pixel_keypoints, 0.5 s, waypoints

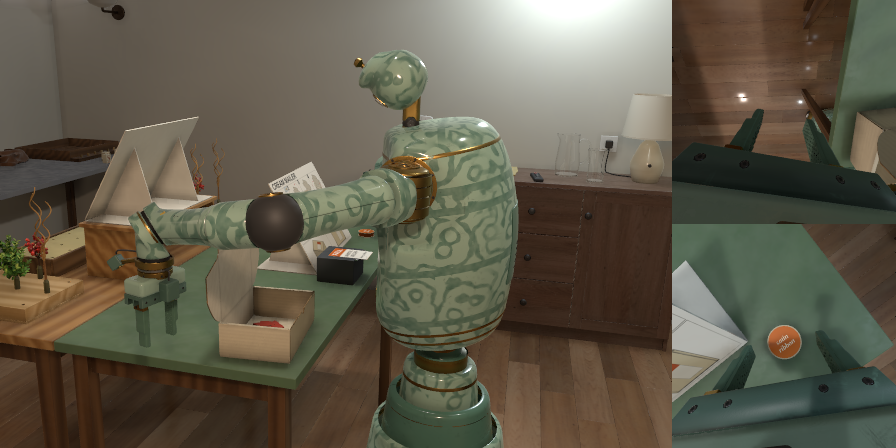R 115 -19 2375, -30 82 49, 66 -19 73, 85. L -336 208 1258, -2 97 25, 52 -20 83, 56. Base. Camera 646, 2 -97 -25

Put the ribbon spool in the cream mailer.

R540466506 L320572500 B500500500
